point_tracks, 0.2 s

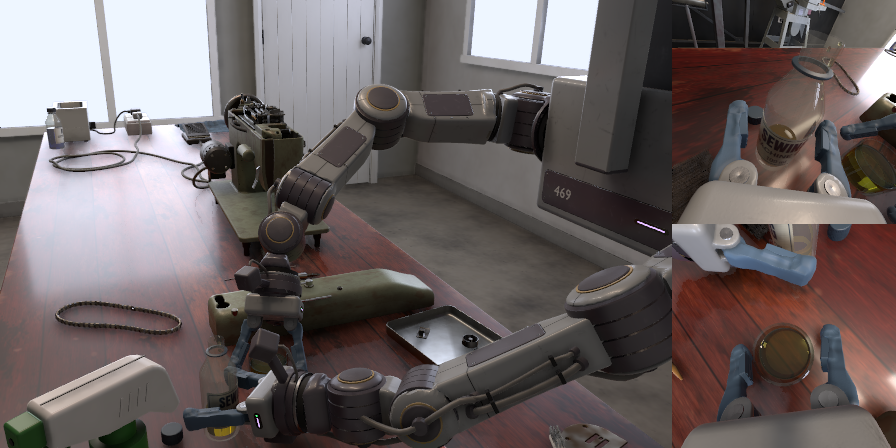R -89 186 786, -8 94 -33, -99 -5 9, 72. L -139 200 688, -92 7 39, 36 -32 88, 71. Camera 468, 1 -94 -34
0: (277.0, 276.1, 0.826)
1: (301.7, 366.9, 0.781)
2: (233.2, 362.1, 0.790)
10: (308.2, 401.5, 0.641)
11: (234.4, 374.8, 0.728)
12: (192.4, 420.0, 0.648)

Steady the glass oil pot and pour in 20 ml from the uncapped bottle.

0: (277.1, 274.3, 0.826)
1: (301.7, 364.9, 0.782)
2: (233.3, 360.1, 0.791)
10: (310.4, 401.5, 0.639)
11: (236.3, 374.8, 0.726)
12: (194.3, 420.1, 0.646)
